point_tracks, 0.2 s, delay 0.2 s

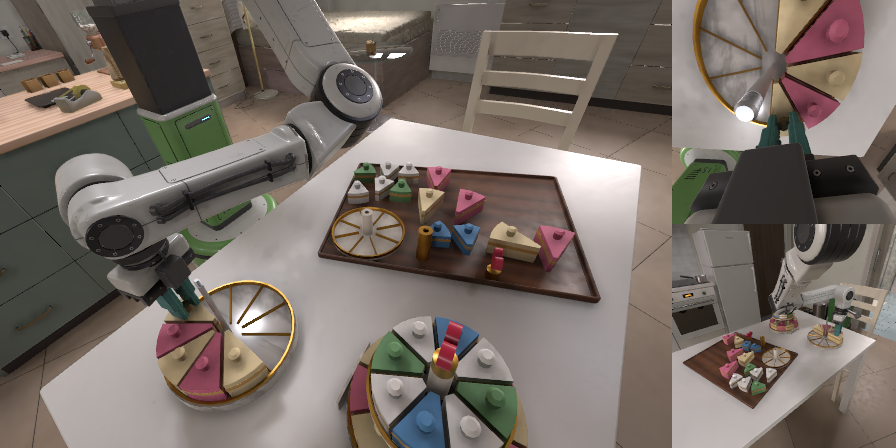R -246 131 502, 10 74 66, -36 65 -67, 16. Base. Camera 484, -10 -74 -66
0: (145.6, 253.5, 0.422)
1: (190.6, 294.6, 0.514)
2: (175.0, 313.0, 0.489)
base: (0.000, 0.000, 0.000)

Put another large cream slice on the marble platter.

0: (146.5, 254.7, 0.424)
1: (193.2, 293.1, 0.519)
2: (173.4, 316.6, 0.488)
